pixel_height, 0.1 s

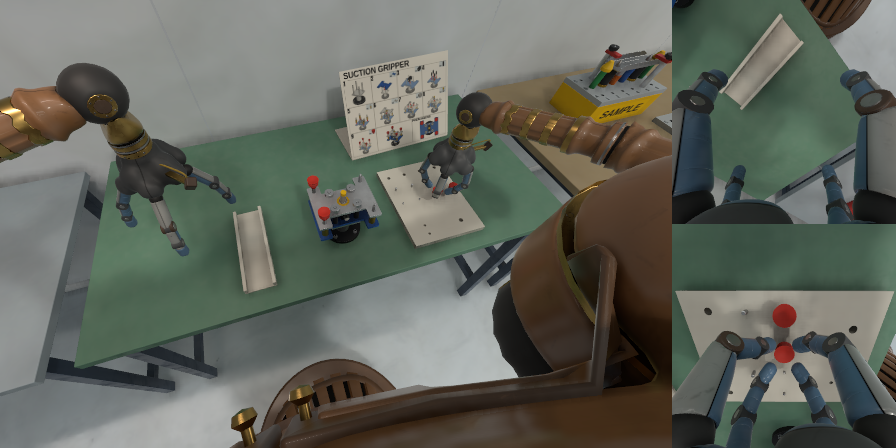R 338 707 618, 0 100 0, -46 0 -89, 39, tips 0 -29 179, 30 0 179, 0 29 179, -29 -1 179. L -354 525 391, 0 100 0, 30 0 -95, 195, tips 0 110 179, 110 0 179, 0 -110 179, -109 0 179. Camera 770, 0 83 55, 100 0 0

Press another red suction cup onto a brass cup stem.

R437188050500500500493t500505500i495500500m500494500r505501500 L181208245500500500500t500499500i499500500m500501500r500500500
